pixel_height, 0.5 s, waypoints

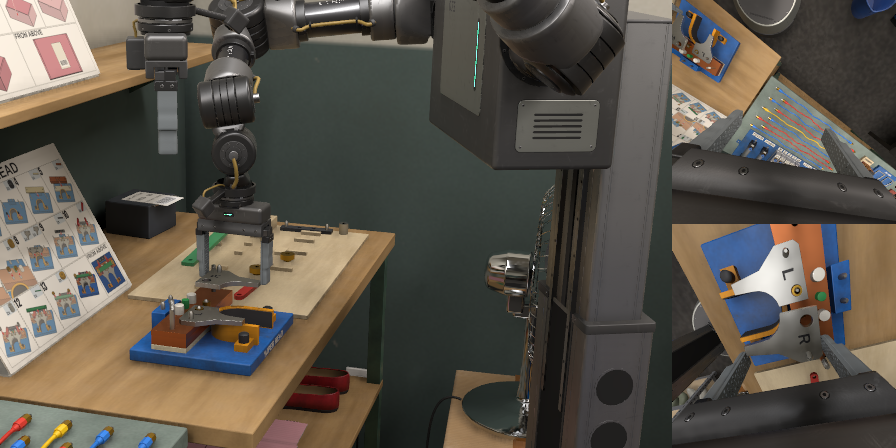R -153 559 1620, 0 100 0, -96 0 29, 97. L -194 244 1209, 0 100 0, 16 0 -99, 110. Base. Camera 665, 1 28 96, 100 -3 0

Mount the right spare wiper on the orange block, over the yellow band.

R233280092500496500490 L167131422500500500500 B500500500
